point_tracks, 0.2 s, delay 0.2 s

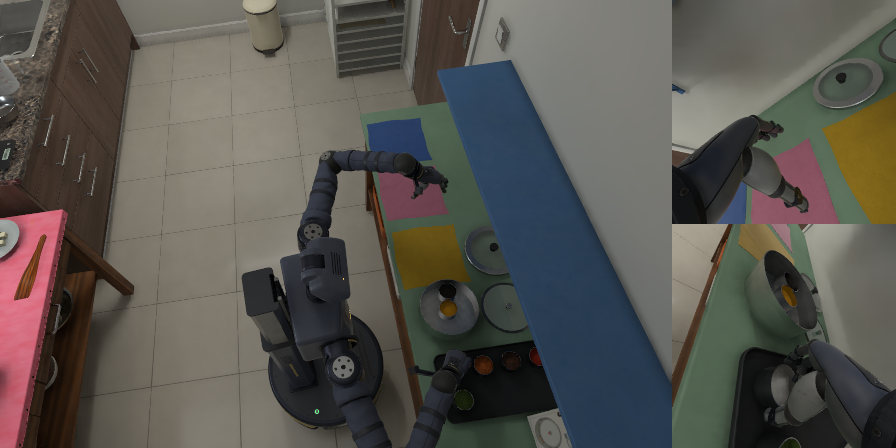R 391 477 1501, 30 56 78, 37 -82 45, 50, tips 15 3 125, 15 91 125, 6 43 74, -10 40 66, -21 39 60. L 347 -116 1696, 6 50 86, -97 23 -7, 96, tips 15 12 123, 21 -106 124, 4 -106 125, -13 -107 122, -28 -104 102. Base. Camera 2378, -6 -50 -86
0: (449.9, 355.5, 1.408)
1: (450.9, 377.9, 1.485)
2: (456.2, 357.7, 1.516)
3: (0.015, 0.003, 0.125)
4: (0.015, 0.091, 0.125)
5: (0.006, 0.043, 0.074)
6: (-0.010, 0.040, 0.066)
7: (-0.021, 0.039, 0.060)
10: (432.1, 172.7, 1.593)
11: (413.1, 195.5, 1.692)
12: (442.9, 188.5, 1.700)
13: (0.015, 0.012, 0.123)
14: (0.021, -0.106, 0.124)
15: (0.004, -0.106, 0.125)
16: (-0.013, -0.107, 0.122)
17: (-0.028, -0.104, 0.102)
base: (0.000, 0.000, 0.000)

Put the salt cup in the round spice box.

0: (450.0, 355.6, 1.408)
1: (451.3, 376.4, 1.487)
2: (455.8, 359.2, 1.514)
3: (0.015, 0.009, 0.125)
4: (0.015, 0.082, 0.125)
10: (432.1, 172.7, 1.593)
11: (413.1, 195.4, 1.692)
12: (442.9, 188.5, 1.700)
